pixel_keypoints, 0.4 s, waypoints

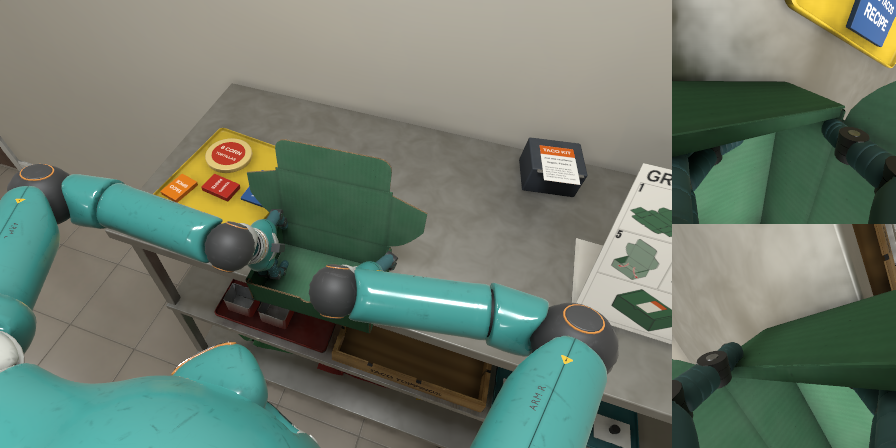R 77 110 824, 33 8 94, -59 80 14, 61, tips 0 -41 146, 12 36 146, -12 39 146. L -110 40 877, 19 3 98, 12 -99 0, 60, tips 0 38 145, 12 -38 147, -12 -39 146. Base. Camera 1633, 0 -62 -79

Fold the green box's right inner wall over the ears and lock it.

R526595504555564505528606507t500504499i500506501m500500500 L422528502447494501441559502t500508501i500500499m500500500 B500500500
